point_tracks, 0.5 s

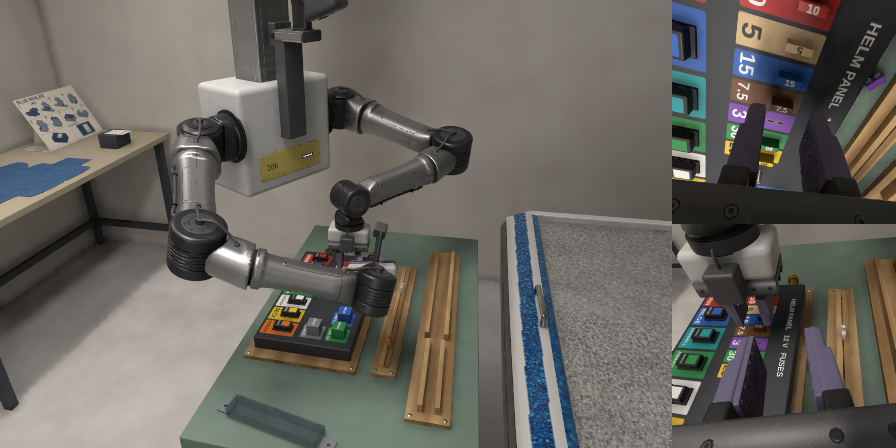R 75 91 1079, 4 -18 98, 100 -3 -5, 33. L 32 97 1228, 0 89 45, 99 8 -15, 30. Base. Camera 705, -2 -90 -44
0: (371.5, 282.0, 0.961)
1: (357.6, 265.7, 1.080)
2: (382.1, 265.2, 1.077)
10: (348.7, 218.5, 1.174)
11: (358.1, 263.4, 1.225)
12: (338.0, 261.6, 1.232)
base: (0.000, 0.000, 0.000)

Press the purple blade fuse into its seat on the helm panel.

0: (371.6, 282.0, 0.961)
1: (357.6, 265.7, 1.080)
2: (382.1, 265.2, 1.077)
10: (387.7, 217.5, 1.159)
11: (381.2, 257.8, 1.232)
12: (363.0, 259.0, 1.207)
